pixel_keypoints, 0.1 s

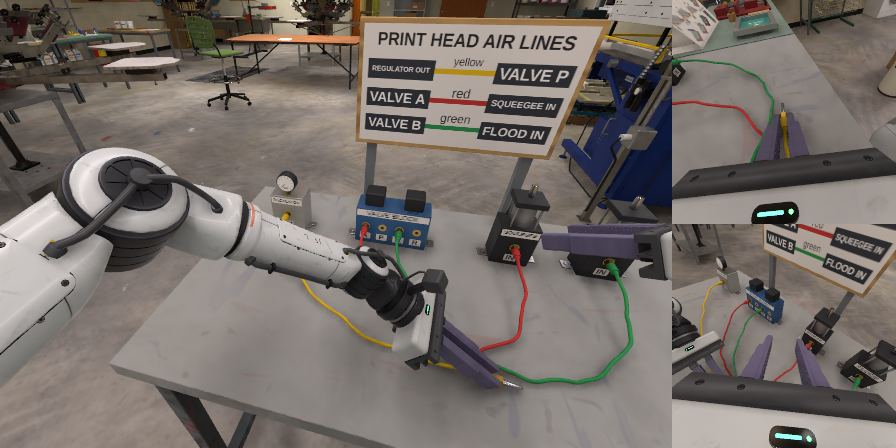R 336 20 446, -29 0 96, 94 -21 28, 43. L 237 233 477, 77 63 11, -35 56 -75, 13. Base. Camera 491, 0 -80 -60

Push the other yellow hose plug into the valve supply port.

R838525499 L588632465647704490645687472 B500500500
